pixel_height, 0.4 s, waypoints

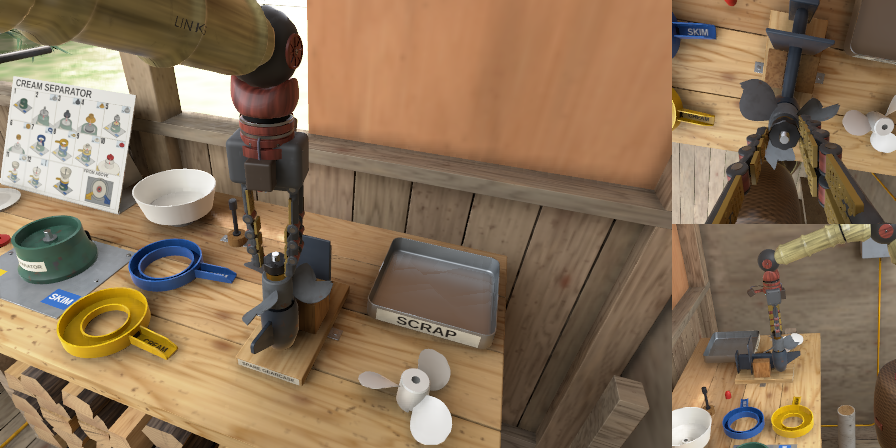R -78 366 471, -1 100 -1, 99 1 -14, 37. Camera 579, 1 55 83, 100 -3 0

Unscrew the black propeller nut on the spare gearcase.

R274254212500500500489
